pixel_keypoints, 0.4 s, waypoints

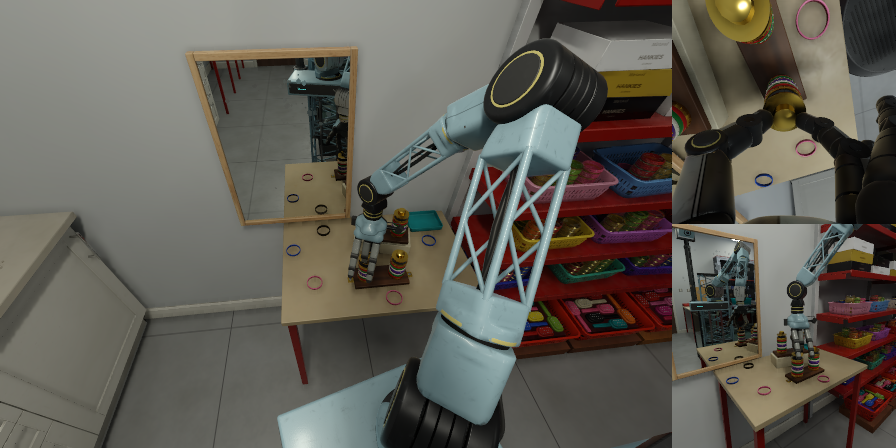R 111 102 1030, -2 74 67, -30 64 -71, 25, tips 0 -25 175, 30 110 168, 0 23 177, -30 110 168. Base. Camera 956, 0 -71 -71

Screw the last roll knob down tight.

R535505498534540489527543511t500516494i500487507m500475490r500487507 B500500500
